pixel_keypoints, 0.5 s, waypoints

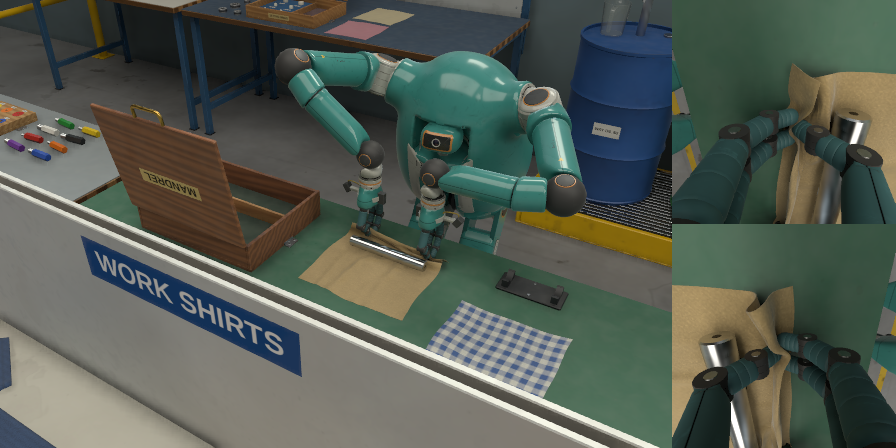R 92 17 1729, 2 83 56, 55 -48 68, 0, tips 0 -10 142, 12 1 143, -12 1 143. L 244 72 1645, 3 82 57, -56 48 -68, 0, tips 0 16 143, 12 5 144, -12 5 144. Base. Camera 983, -2 -83 -56

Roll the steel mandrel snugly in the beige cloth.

R527443477524503477529497477t500519490i500485492m500485492 L590472475t500479490i500516491m500516490 B500500500
